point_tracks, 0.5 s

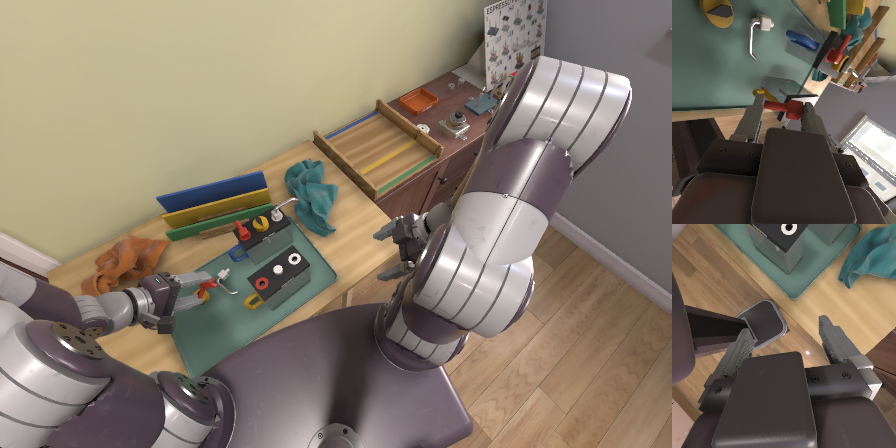R 109 74 682, -57 44 69, -1 -85 53, 94. L -314 148 671, 46 -4 89, 40 -88 -25, 53. Base. Camera 1750, 0 -53 -85
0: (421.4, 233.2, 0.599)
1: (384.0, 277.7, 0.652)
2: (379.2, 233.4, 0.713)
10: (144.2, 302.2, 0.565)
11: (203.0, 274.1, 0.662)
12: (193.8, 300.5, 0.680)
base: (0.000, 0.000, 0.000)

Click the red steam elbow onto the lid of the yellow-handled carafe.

0: (421.5, 233.2, 0.599)
1: (384.0, 277.7, 0.652)
2: (379.2, 233.4, 0.713)
10: (152.9, 298.6, 0.563)
11: (213.9, 274.0, 0.652)
12: (201.7, 289.4, 0.680)
